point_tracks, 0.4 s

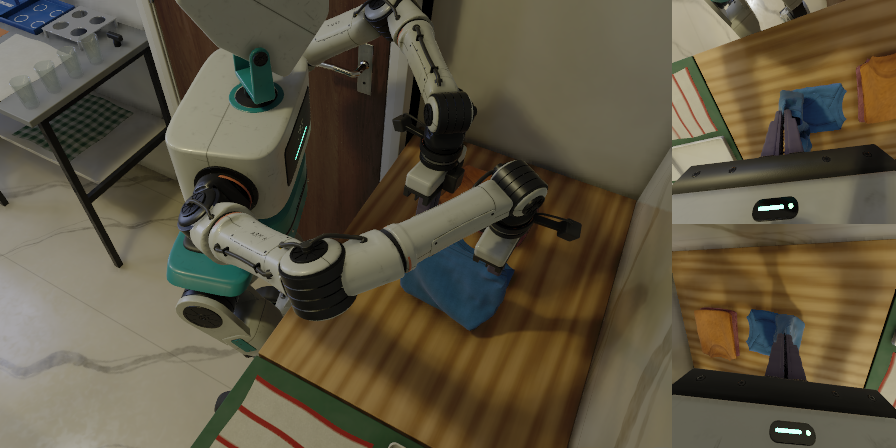R 286 75 960, 15 48 87, -56 76 -32, 2. L 165 5 1019, -4 68 73, 59 -57 57, 4. Base. Camera 1013, -1 -64 -77
0: (504.0, 233.8, 0.856)
1: (498.5, 259.9, 0.964)
2: (492.7, 269.7, 0.957)
10: (432.7, 178.6, 0.932)
11: (425.1, 222.1, 1.026)
12: (418.8, 229.3, 1.013)
base: (0.000, 0.000, 0.000)

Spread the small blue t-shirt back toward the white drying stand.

0: (495.8, 246.7, 0.840)
1: (492.6, 269.0, 0.949)
2: (486.7, 279.1, 0.942)
10: (425.4, 186.4, 0.919)
11: (418.3, 229.8, 1.013)
12: (411.6, 237.5, 0.999)
